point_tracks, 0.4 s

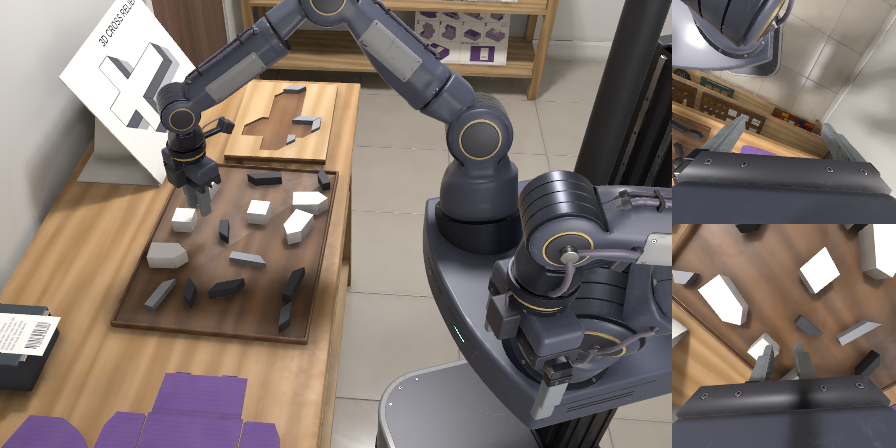R -266 -37 1283, 2 72 69, 74 46 -50, 29. L 206 157 749, 1 72 69, 26 66 -70, 110. Base. Camera 930, -1 -72 -69
0: (187.6, 154.7, 1.200)
1: (190.1, 198.2, 1.295)
2: (206.2, 209.5, 1.270)
10: (537.1, 292.9, 0.666)
11: (543.8, 411.3, 0.704)
12: (492.0, 317.9, 0.795)
base: (0.000, 0.000, 0.000)

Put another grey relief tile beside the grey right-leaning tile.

0: (155.0, 197.6, 1.116)
1: (157.8, 242.5, 1.208)
2: (178.7, 252.1, 1.190)
10: (537.5, 292.9, 0.666)
11: (544.0, 411.3, 0.704)
12: (492.2, 317.9, 0.795)
